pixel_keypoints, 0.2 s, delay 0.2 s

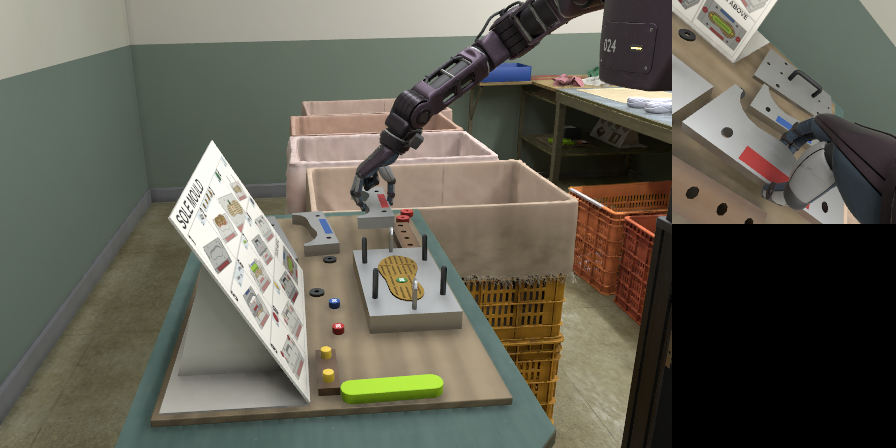R 84 -44 1283, 16 93 34, -99 15 5, 40, tips 12 14 104, 21 68 105, 6 65 105, -8 35 48, -18 35 43. Base. Camera 483, -2 -94 -34

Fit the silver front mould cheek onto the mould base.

R548350422568438426544444425t504540484i497477495m499479493r500500500l500500500
